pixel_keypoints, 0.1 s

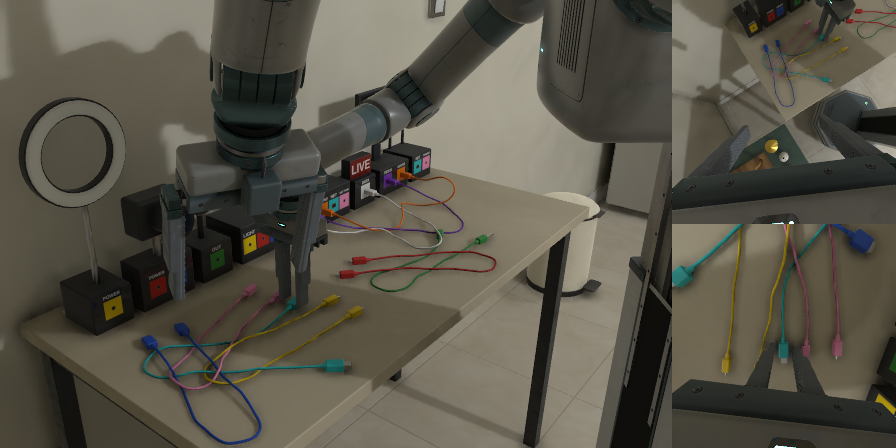R -79 132 1268, 0 91 41, -77 -26 59, 32. L -104 51 748, -15 73 67, 90 -18 40, 128. Base. Camera 1425, 0 -91 -41

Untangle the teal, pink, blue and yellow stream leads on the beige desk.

R459505479476606470444585484 L411443500 B500500500
